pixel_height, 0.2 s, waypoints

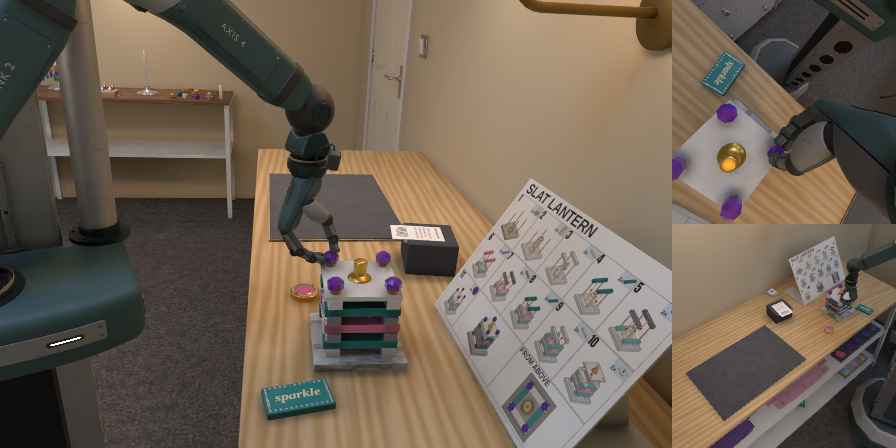R 1 388 794, 59 80 6, -80 60 -8, 13, tips 14 33 124, 21 60 125, 4 62 125. Base. Camera 545, 2 39 92, 100 -5 0

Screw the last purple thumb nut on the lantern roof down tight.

R327251155500593499487t501503499i500497499m500498500
